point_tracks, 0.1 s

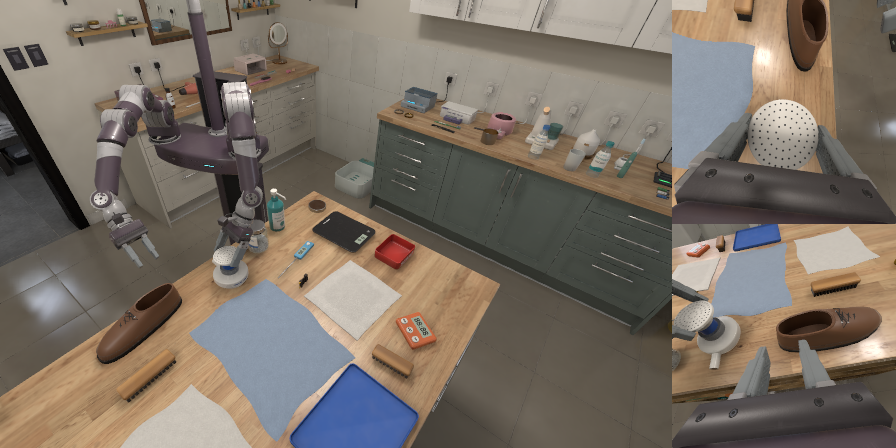R -594 112 1092, 57 82 5, -63 48 -61, 42. L -368 107 1168, -43 88 19, -72 -47 51, 86. Base. Camera 960, 3 -76 -65
0: (123.5, 227.1, 1.086)
1: (155.7, 253.3, 1.111)
2: (136.7, 263.8, 1.073)
10: (239.2, 223.3, 1.144)
11: (217.0, 246.8, 1.195)
12: (234.7, 263.0, 1.140)
base: (0.000, 0.000, 0.000)

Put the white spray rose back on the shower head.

0: (123.5, 227.1, 1.086)
1: (155.7, 253.2, 1.111)
2: (136.7, 263.8, 1.074)
10: (239.4, 224.9, 1.150)
11: (218.2, 248.9, 1.198)
12: (234.2, 263.6, 1.149)
